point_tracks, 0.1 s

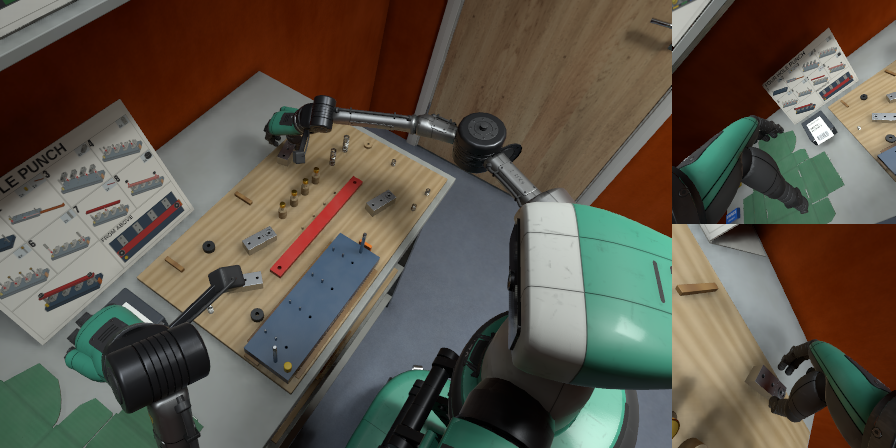R -126 -206 1227, 3 26 97, -94 -33 12, 41, tips 15 19 125, 23 75 125, 6 75 125, -10 40 66, -22 39 60. L -238 160 584, -8 55 83, 83 50 -25, 96, tips 15 12 123, 21 -106 124, 4 -106 125, -13 -107 122, -28 -104 102. Base. Camera 1813, 8 -55 -83
0: (279.2, 120.7, 1.111)
1: (296.9, 146.2, 1.223)
2: (274.7, 138.8, 1.230)
3: (0.015, 0.019, 0.125)
4: (0.023, 0.075, 0.125)
5: (0.006, 0.075, 0.125)
6: (-0.010, 0.040, 0.066)
7: (-0.022, 0.039, 0.060)
10: (109.4, 316.0, 0.485)
11: (174.9, 382.7, 0.570)
12: (105.8, 328.2, 0.599)
13: (0.015, 0.012, 0.123)
14: (0.021, -0.106, 0.124)
15: (0.004, -0.106, 0.125)
16: (-0.013, -0.107, 0.122)
17: (-0.028, -0.104, 0.102)
base: (0.000, 0.000, 0.000)

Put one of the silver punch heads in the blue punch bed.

0: (280.0, 124.8, 1.122)
1: (297.2, 149.2, 1.235)
2: (275.2, 142.0, 1.241)
4: (0.024, 0.075, 0.126)
5: (0.006, 0.074, 0.125)
7: (-0.021, 0.039, 0.059)
10: (109.6, 315.9, 0.485)
11: (175.0, 382.6, 0.570)
12: (105.9, 328.1, 0.599)
